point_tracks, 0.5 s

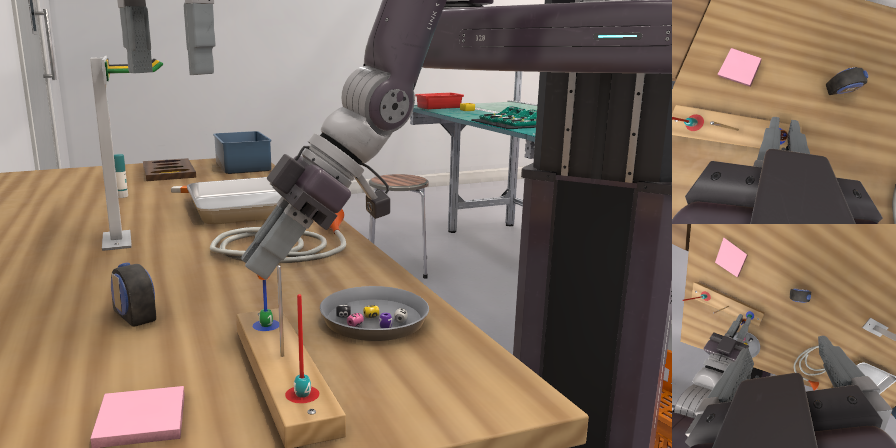R -190 -183 743, 2 96 28, -81 -15 57, 94. L -86 41 731, -59 81 3, -31 -26 91, 15. Camera 344, -1 -96 -28
0: (158.9, -51.6, 0.710)
1: (203.2, 62.5, 0.711)
2: (136.5, 61.4, 0.776)
10: (321.9, 173.1, 0.727)
11: (255.3, 254.9, 0.747)
12: (261.7, 264.6, 0.715)

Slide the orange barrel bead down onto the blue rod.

0: (158.8, -51.5, 0.710)
1: (203.1, 62.6, 0.711)
2: (136.4, 61.5, 0.776)
10: (323.5, 208.6, 0.739)
11: (259.0, 290.4, 0.751)
12: (262.7, 296.8, 0.733)
